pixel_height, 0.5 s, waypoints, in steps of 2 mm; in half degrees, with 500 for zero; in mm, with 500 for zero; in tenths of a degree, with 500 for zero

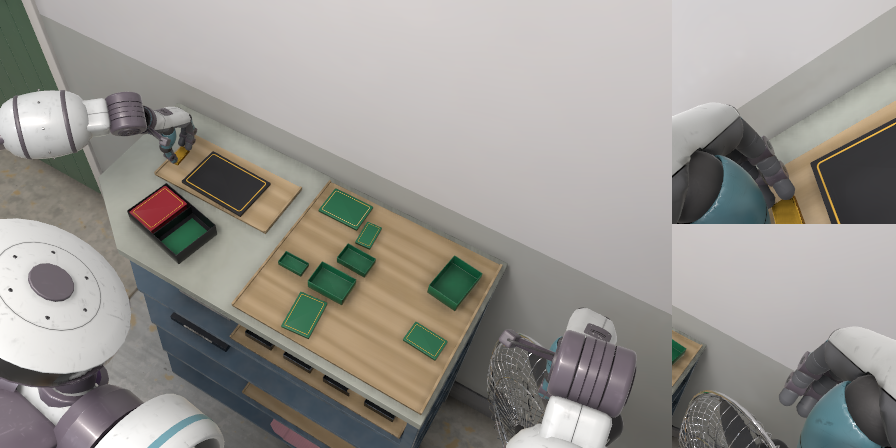R 372 949 418, 0 100 0, 61 0 79, 76, tips 22 10 153, 30 107 155, 6 106 155. L -365 1317 1163, -1 100 1, -47 0 -88, 34, tips 21 -31 153, 30 -84 154, 5 -88 155. Base. Camera 2267, 2 81 58, 100 -3 0

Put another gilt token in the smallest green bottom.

R561365659500500500501t500500500i500500500m500500500 L217181474499567500485t501488497i500507498m500506499 B500500500
